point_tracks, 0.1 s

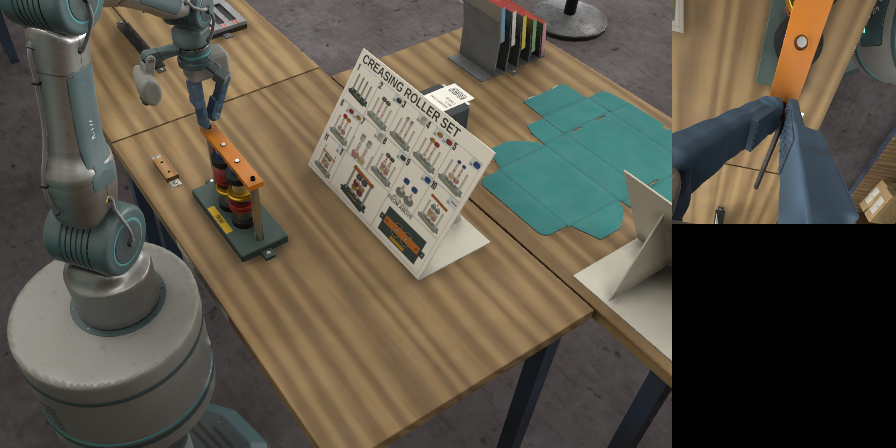R -266 -215 1478, 2 73 69, -84 38 -38, 4. Base. Camera 1111, 0 -70 -71
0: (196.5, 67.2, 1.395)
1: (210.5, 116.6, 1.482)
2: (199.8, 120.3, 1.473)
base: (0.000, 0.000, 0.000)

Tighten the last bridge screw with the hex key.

0: (198.9, 67.7, 1.398)
1: (211.1, 118.7, 1.481)
2: (201.3, 119.1, 1.479)
